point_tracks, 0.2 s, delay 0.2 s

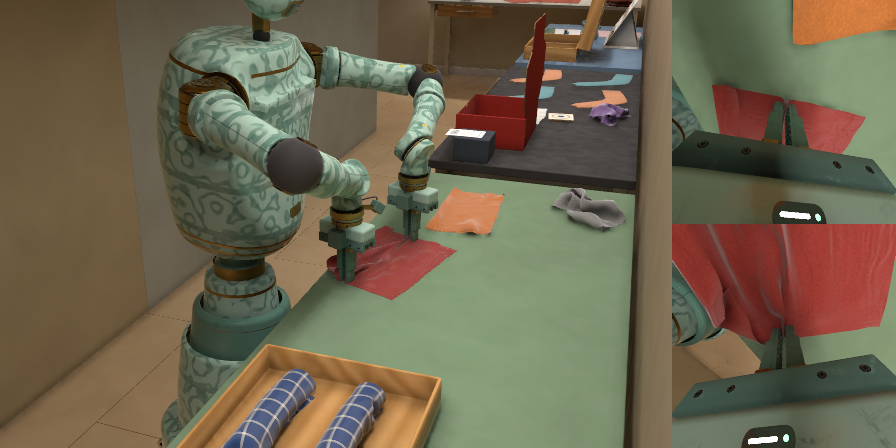R 23 107 1592, 0 92 39, 80 23 -56, 7. L 177 26 1789, 0 93 37, 78 23 -58, 6. Base. Camera 1512, 0 -93 -38
0: (345.9, 221.1, 1.546)
1: (340.5, 272.2, 1.600)
2: (351.0, 275.7, 1.585)
10: (412.1, 185.9, 1.745)
11: (415.0, 235.4, 1.782)
12: (405.7, 232.8, 1.797)
base: (0.000, 0.000, 0.000)

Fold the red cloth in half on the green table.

0: (346.1, 219.5, 1.544)
1: (341.7, 271.1, 1.597)
2: (350.2, 273.9, 1.585)
10: (412.6, 184.4, 1.744)
11: (414.6, 233.7, 1.782)
12: (407.0, 231.6, 1.795)
